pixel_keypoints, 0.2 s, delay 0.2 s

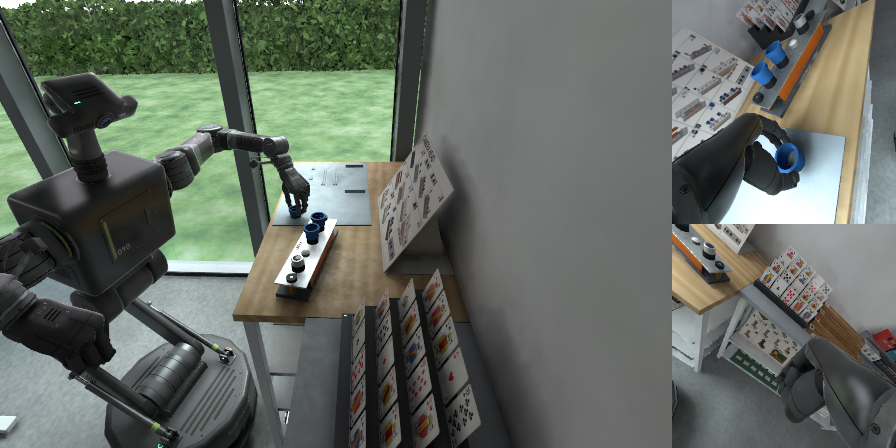R -388 222 567, 2 83 55, 100 -2 -2, 0, tips 21 44 80, 17 48 125, 6 43 74, -10 40 66, -22 39 59. L -143 -54 1210, 3 83 55, -66 -40 64, 41, tips 15 -17 125, 23 -73 126, 6 -73 126, -10 -40 66, -22 -39 60. Base. Camera 654, -3 -83 -55

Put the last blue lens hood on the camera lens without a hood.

R231624500t500500500i500500500m500500500r500500500l500500500 L455424494454468490462475499t501483497i500508499m500509497r500499497l501500497 B500500500
